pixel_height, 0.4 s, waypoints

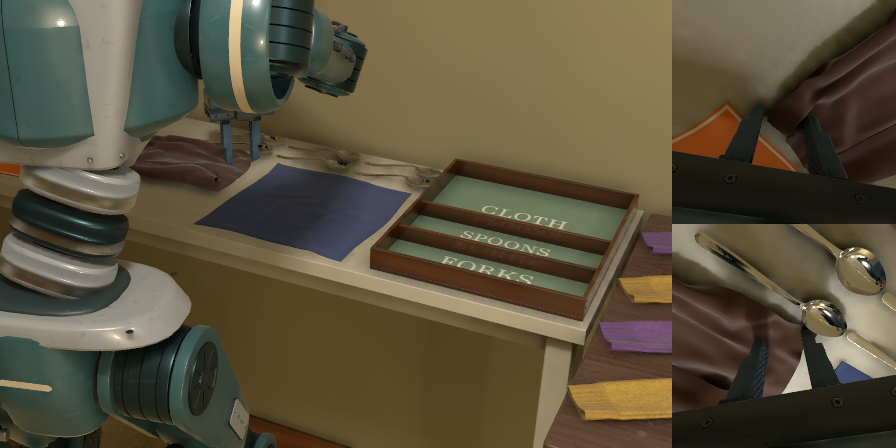R -156 705 1602, 1 100 0, 94 -1 34, 35. L -346 705 1669, 0 100 -1, 33 0 -94, 40. Base. Camera 719, 0 46 89, 100 -1 0

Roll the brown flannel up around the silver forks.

R238153014500500500494 L136136014500500500494 B500500500
